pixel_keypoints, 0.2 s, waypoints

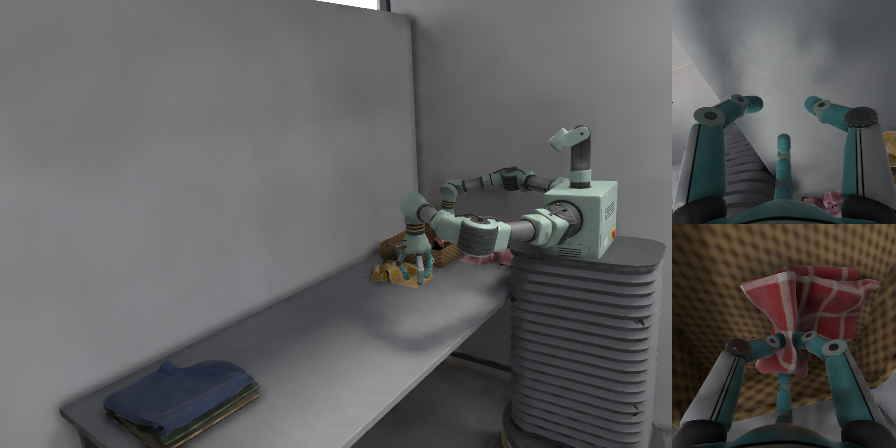R 510 58 2349, -8 93 37, -36 -37 86, 33, tips 0 -4 144, 9 12 146, -47 27 147. L 265 173 1584, 8 97 24, -89 -4 46, 55, tips 0 35 147, 31 -18 146, -31 -18 146. Base. Camera 1492, -8 -97 -24

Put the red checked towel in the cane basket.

R609485500608522501604518496t500507496i490488493m500500500 L578525500570576498590579501t500500500i500500500m500500500 B500500500
